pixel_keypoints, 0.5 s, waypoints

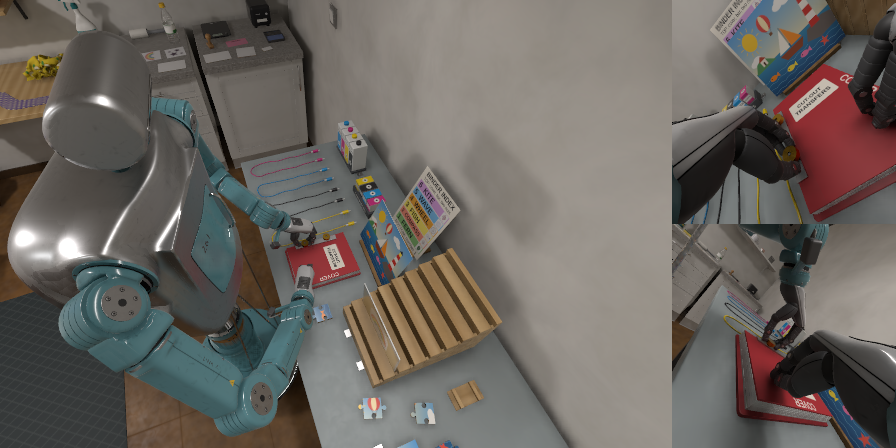R -94 172 1095, 7 10 99, 13 -99 9, 0, tips 15 48 122, 24 52 126, 7 52 126. L -112 64 1164, 0 59 81, -92 32 -24, 21, tips 16 -29 125, 24 -66 126, 6 -64 126. Base. Camera 1020, 1 -59 -80

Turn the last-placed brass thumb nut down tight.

R465581506470582505471573505t501499500i499496498m499496498 L465495501465527503470525499t503470487i497521492m499518492 B500500500
